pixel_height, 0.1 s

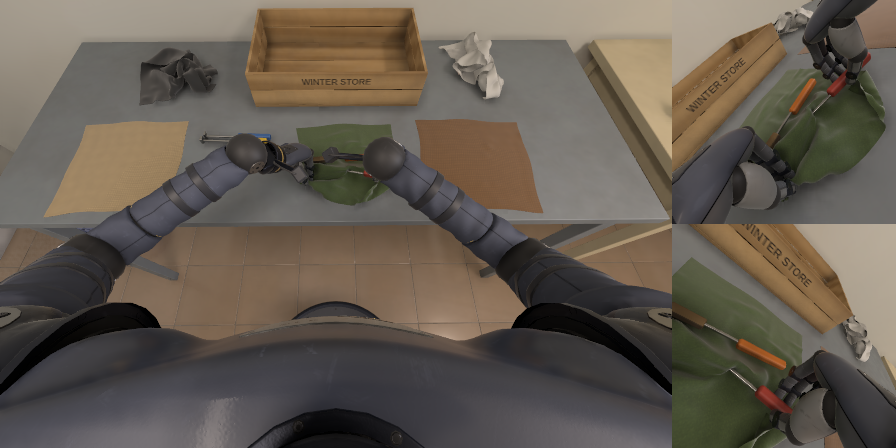R 106 562 395, 10 100 0, 18 -2 98, 10, tips 16 33 124, 21 59 125, 4 58 125, -13 55 122, -28 55 109. L -75 580 389, 12 99 -5, -50 2 -86, 0, tips 14 -40 125, 20 -53 126, 4 -50 126, -13 -47 122, -28 -49 109. Base. Head 0 66. Camera 597, 0 91 41, 100 0 0

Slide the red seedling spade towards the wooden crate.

R381173034500500499490t501517494i499490496m500497498r500497499l500500500 L306178016500500500500t502480492i499513495m501506497r500500500l500500500 B500500500
